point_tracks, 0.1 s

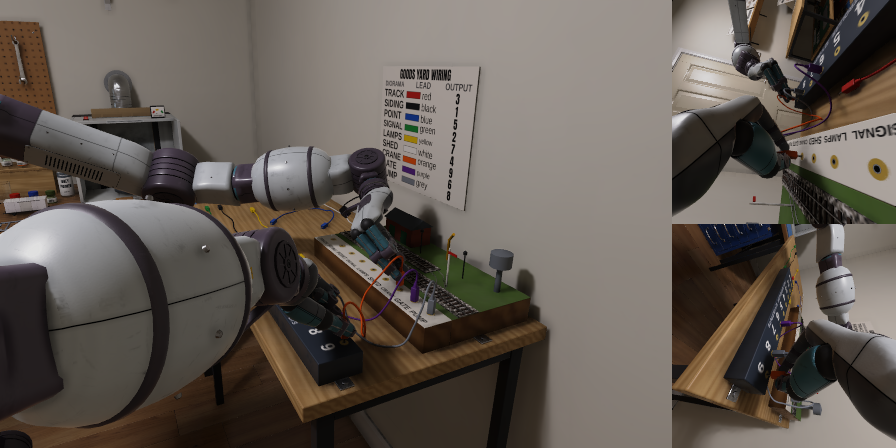R 11 150 680, 67 59 46, -28 -37 88, 0, tips 23 46 153, 25 72 155, 9 56 79. L 115 85 833, 51 82 -24, 48 -4 88, 0, tips 18 -45 152, 24 -70 155, 9 -56 78. Base. Camera 445, 1 -94 -33
0: (285.6, 279.3, 0.625)
1: (343.9, 324.6, 0.671)
2: (340.1, 317.2, 0.689)
3: (0.023, 0.046, 0.153)
4: (0.025, 0.072, 0.155)
5: (0.009, 0.056, 0.079)
10: (362.4, 215.9, 0.862)
11: (398.1, 267.8, 0.841)
12: (394.3, 269.2, 0.824)
13: (0.018, -0.045, 0.152)
14: (0.024, -0.070, 0.155)
15: (0.009, -0.056, 0.078)
base: (0.000, 0.000, 0.000)

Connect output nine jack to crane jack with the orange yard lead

0: (286.4, 284.0, 0.626)
1: (344.5, 329.0, 0.672)
2: (340.6, 321.5, 0.690)
3: (0.028, 0.077, 0.139)
4: (0.030, 0.040, 0.140)
5: (0.009, 0.056, 0.078)
10: (363.4, 219.1, 0.865)
11: (398.9, 271.0, 0.845)
12: (395.1, 272.4, 0.827)
13: (0.025, -0.077, 0.139)
14: (0.031, -0.037, 0.139)
